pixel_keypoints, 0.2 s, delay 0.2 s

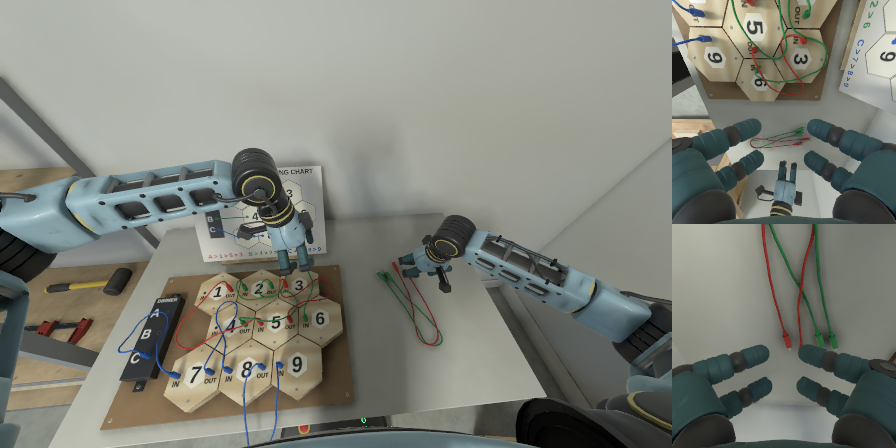R 244 134 653, 1 49 87, -99 11 -6, 24, tips 18 -20 109, 19 20 109, -19 20 109, -19 -19 109. L -70 71 498, 22 64 74, -9 -74 67, 40, tips 19 28 113, 19 -28 113, -19 -28 113, -19 28 112. Base. Head -5 48. Camera 671, 0 -67 -74

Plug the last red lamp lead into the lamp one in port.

R579516636576547604562554590t500500500i500500500m500501500r500500500 L446494501468528505468565496t500501500i500500500m500500500r500500501 B500500500
